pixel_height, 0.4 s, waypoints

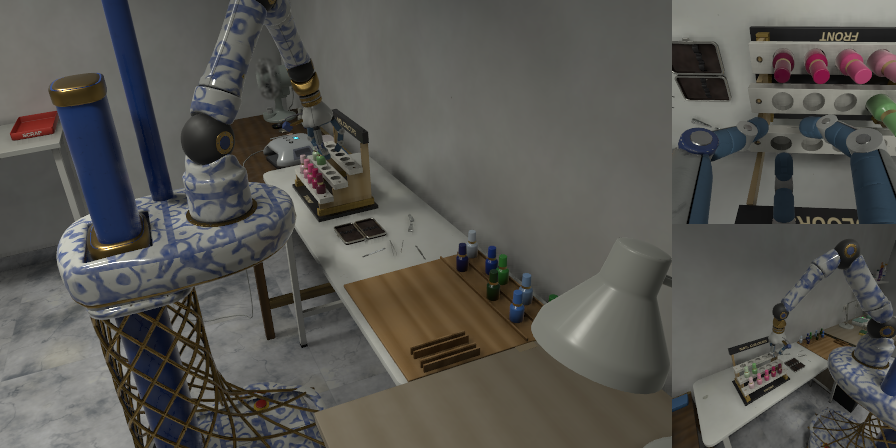R -73 589 1600, 21 98 4, 17 -8 98, 34, tips 0 -25 147, 22 12 147, -22 12 146. Base. Camera 778, -4 46 89, 100 9 0

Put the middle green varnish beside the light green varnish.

R356167181500501499501t500500500i500500500m500500500 B500500500
